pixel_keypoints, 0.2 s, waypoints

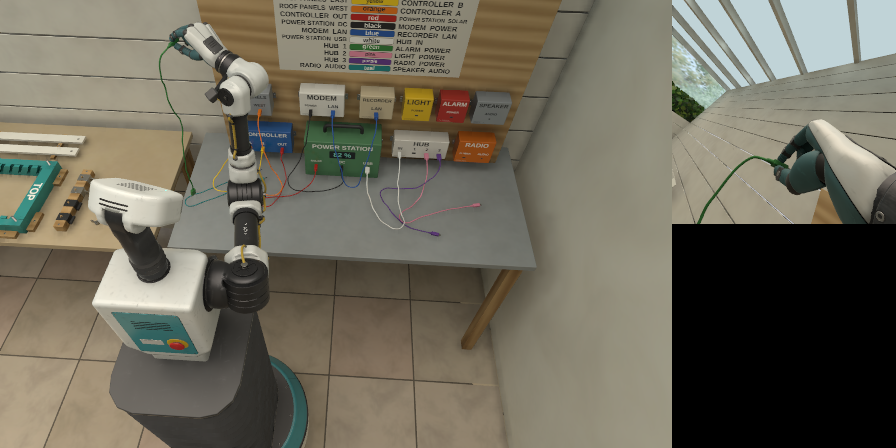R -402 -456 1148, -81 -22 55, -26 -69 -67, 0, tips 15 38 123, 16 56 125, 7 45 63, -10 43 56, -22 42 51. Base. Camera 2168, 1 -60 -80

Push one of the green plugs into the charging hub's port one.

R376236519348241520344231521t503512496i502487495m500500500r500500500l501499501 B500500500
